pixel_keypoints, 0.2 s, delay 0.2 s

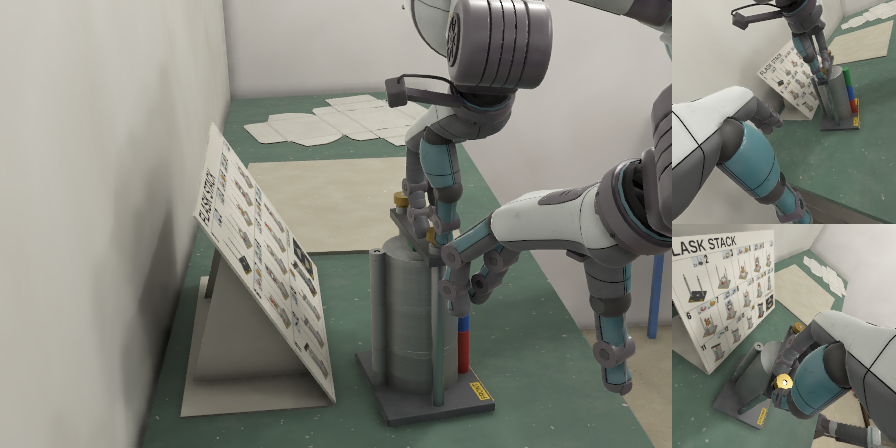R 114 3 1018, 4 93 36, -20 -34 92, 17, tips 21 40 153, 34 76 155, 8 78 154. L 169 87 750, 0 83 56, 70 40 -60, 119, tips 22 14 152, 30 -130 154, 6 -130 154. Base. Camera 620, -4 -93 -36

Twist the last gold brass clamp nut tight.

R601347500609511498593493501t500498500i500501500m500502500 L722474500 B500500500
